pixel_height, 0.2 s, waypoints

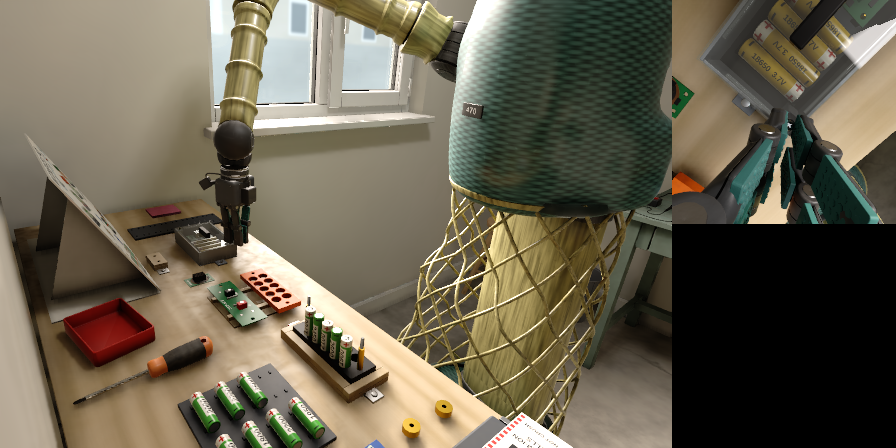R -216 426 933, -1 100 0, 43 1 90, 7. Base. Camera 484, 2 38 93, 100 -6 0

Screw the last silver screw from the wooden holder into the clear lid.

R231236058499602499493 B500500500
